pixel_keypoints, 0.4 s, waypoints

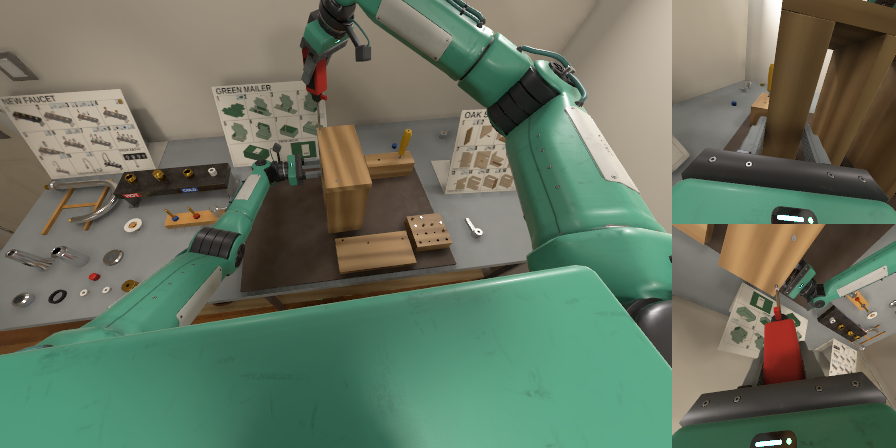R -57 -373 555, -40 21 89, -59 68 -43, 42. L -50 -207 811, 99 -12 7, 14 84 -52, 50. Base. Head -9 58. Camera 707, 0 -52 -85

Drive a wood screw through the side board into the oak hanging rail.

R494216532483279522470291531 L452419501486422505484405498 B500500500
